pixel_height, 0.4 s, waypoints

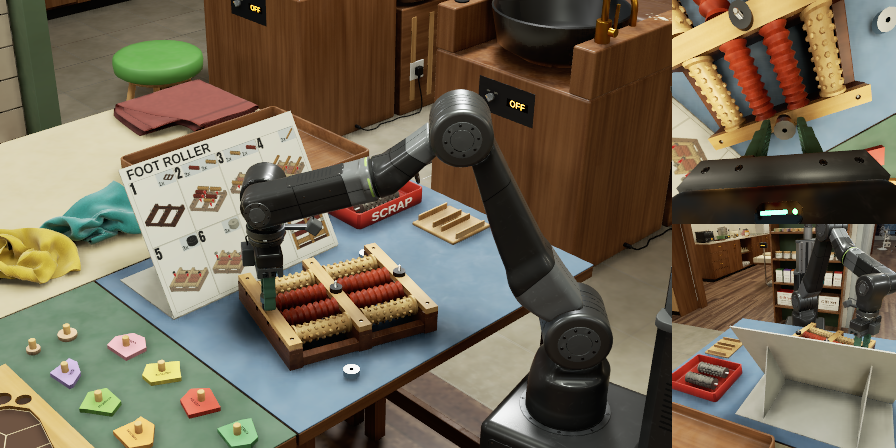R -130 1088 1694, 0 100 0, 17 0 -99, 37. Base. Camera 1168, 0 48 88, 100 1 0

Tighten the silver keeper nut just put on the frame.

R267295081500465500500 B500500500
